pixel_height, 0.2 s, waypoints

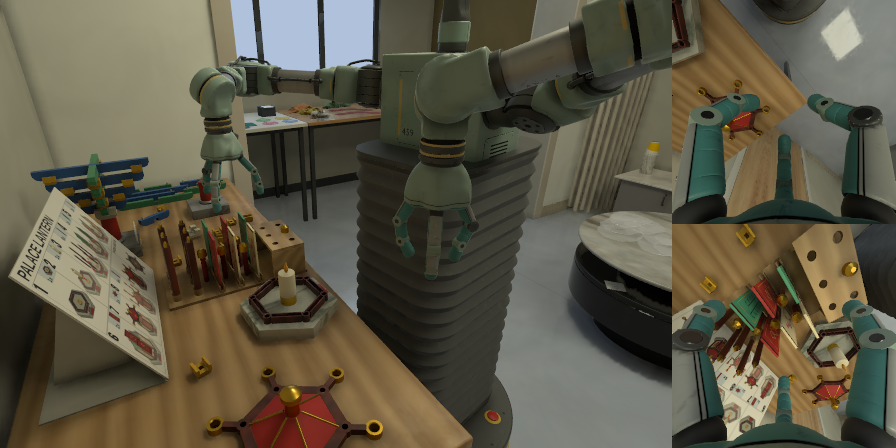R -265 313 872, 0 100 0, 83 0 -56, 138, tips 0 -77 147, 67 39 147, -67 39 147. L 140 292 513, 0 100 0, 96 0 28, 62, tips 0 39 147, 33 -20 147, -34 -19 147. Base. Camera 532, -1 41 91, 100 2 0

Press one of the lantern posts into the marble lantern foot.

R212199219500481500482t500510499i491495499m509495499 L430256241500500500501t500500500i500500500m500500500
